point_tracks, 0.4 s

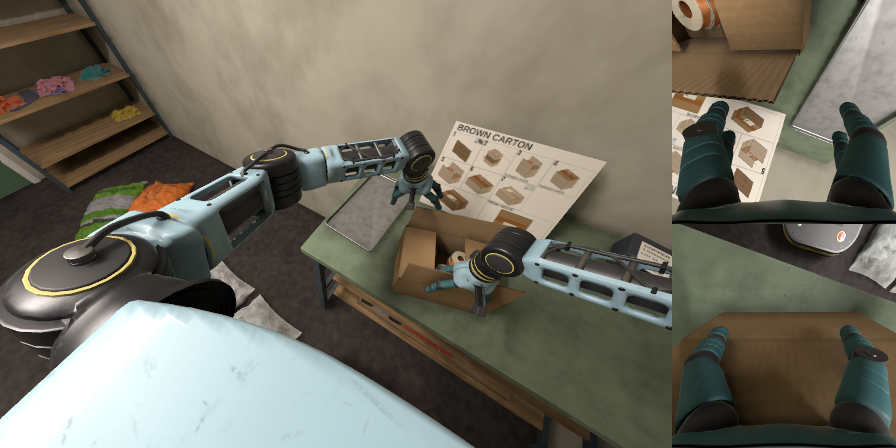R 309 167 588, 2 54 84, -96 -22 17, 112, tips 18 -66 131, 19 66 131, -19 67 131, -19 -66 131. L 242 -76 691, 32 36 87, -91 -14 39, 112, tips 19 66 131, 19 -66 132, -19 -66 131, -19 66 131. Base. Head 29 54. Camera 694, 0 -58 -82
0: (478.6, 271.2, 0.487)
1: (482.3, 295.1, 0.577)
2: (428.6, 281.4, 0.599)
3: (0.018, -0.066, 0.131)
4: (0.019, 0.066, 0.131)
5: (-0.019, 0.067, 0.131)
6: (-0.019, -0.066, 0.131)
10: (414.4, 176.1, 0.586)
11: (393.1, 195.7, 0.717)
12: (438.7, 199.9, 0.665)
13: (0.019, 0.066, 0.131)
14: (0.019, -0.066, 0.132)
15: (-0.019, -0.066, 0.131)
16: (-0.019, 0.066, 0.131)
base: (0.000, 0.000, 0.000)
head: (0.514, 0.951)

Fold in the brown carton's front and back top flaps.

0: (478.4, 271.3, 0.488)
1: (481.9, 295.2, 0.578)
2: (428.4, 281.5, 0.600)
4: (0.019, 0.067, 0.130)
5: (-0.019, 0.065, 0.132)
6: (-0.019, -0.063, 0.132)
10: (409.9, 198.1, 0.565)
11: (389.0, 213.7, 0.696)
12: (435.7, 219.6, 0.644)
14: (0.019, -0.066, 0.131)
15: (-0.019, -0.065, 0.131)
